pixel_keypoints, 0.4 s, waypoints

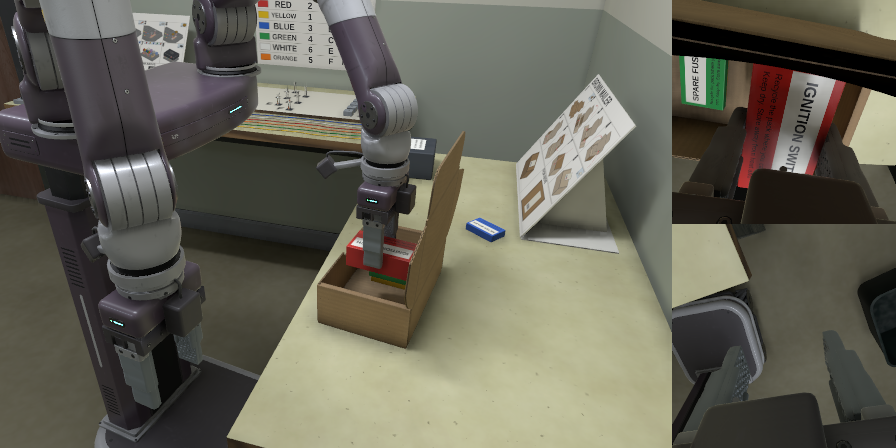R -184 163 559, -2 87 50, -41 45 -80, 60. L 70 39 804, 0 87 50, -41 45 -79, 54. Base. Camera 549, 1 -87 -49

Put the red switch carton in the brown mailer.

R316587500 L546469526536582531548554516 B500500500
